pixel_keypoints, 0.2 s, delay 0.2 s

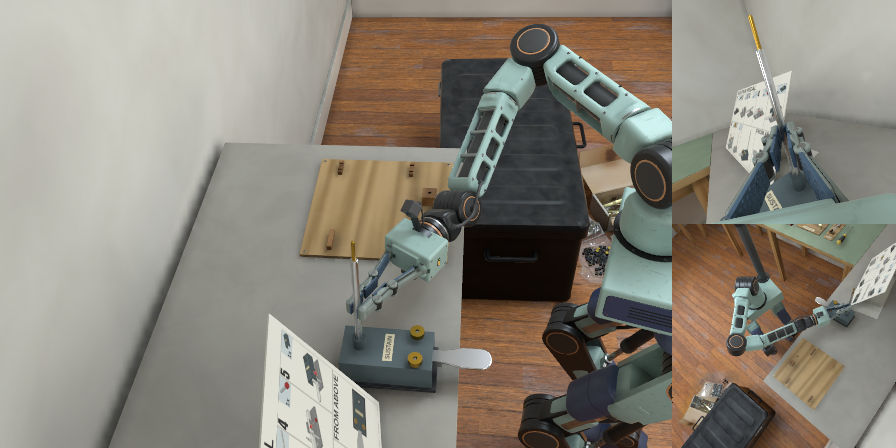R 41 132 1239, -64 57 -51, -76 -43 48, 11. Base. Camera 1957, -9 -70 -71

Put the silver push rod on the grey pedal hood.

R568557504529626507520617502 B500500500
